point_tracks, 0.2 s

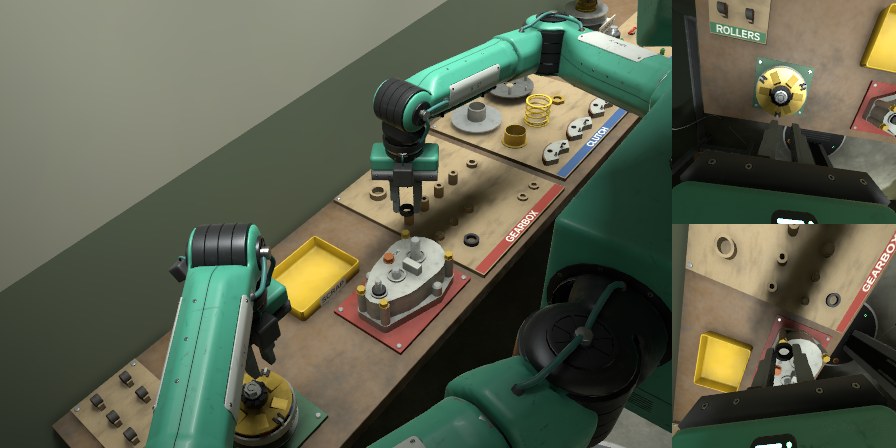R 127 -35 1137, 11 73 67, 98 3 -19, 25. L -103 187 864, 10 73 67, 66 -56 50, 19. Base. Camera 880, -10 -73 -67
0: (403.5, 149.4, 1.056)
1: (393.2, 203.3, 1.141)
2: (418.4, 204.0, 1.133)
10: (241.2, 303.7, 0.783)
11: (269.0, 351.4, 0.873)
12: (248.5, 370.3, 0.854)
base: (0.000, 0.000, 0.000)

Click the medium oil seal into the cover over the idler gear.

0: (396.5, 168.4, 1.017)
1: (390.3, 221.8, 1.103)
2: (408.5, 224.8, 1.093)
10: (241.2, 303.2, 0.783)
11: (269.0, 351.1, 0.873)
12: (248.4, 369.9, 0.854)
